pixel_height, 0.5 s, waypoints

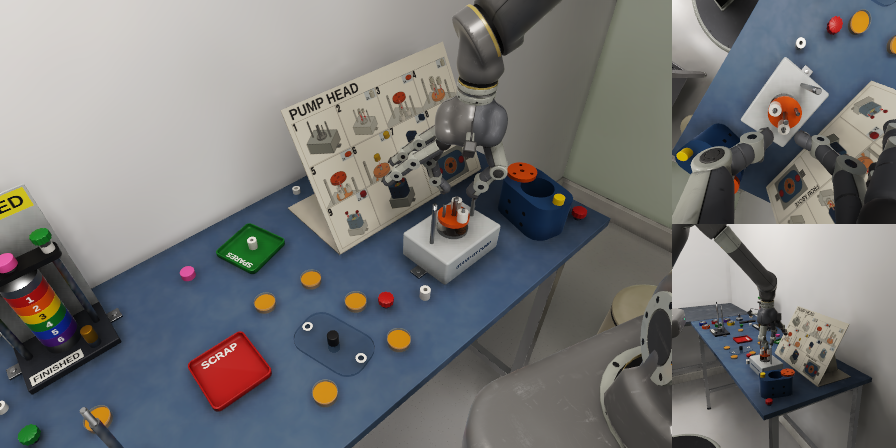R 184 554 689, -4 100 0, -96 -4 28, 27, tips 0 -26 176, 30 124 157, 0 24 178, -30 124 157. Base. Camera 703, -5 68 74, 100 7 0

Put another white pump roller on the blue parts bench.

R457197120501500499490t500505500i500500500m500495500r500500500 B500500500
